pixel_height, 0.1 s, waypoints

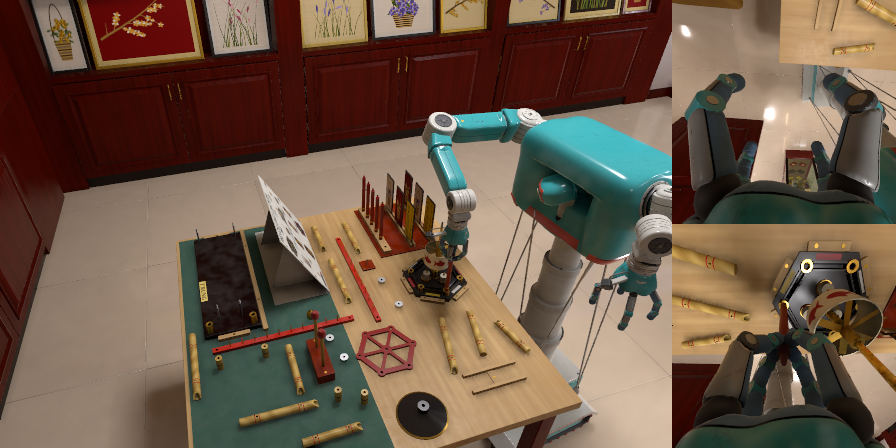R 352 1004 1176, 0 100 1, 47 -1 88, 6, tips 0 -9 122, 9 0 122, 0 10 122, -11 0 122. L 652 835 790, 0 100 1, -91 0 41, 106, tips 0 60 123, 59 0 123, 0 -60 124, -60 0 123. Base. Camera 1178, -1 59 80, 100 2 0

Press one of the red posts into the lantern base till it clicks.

R450256174500500499494t500527478i463500466m500464466r536501467 L620306344500501500501t500500500i500500500r500500500 B500500500
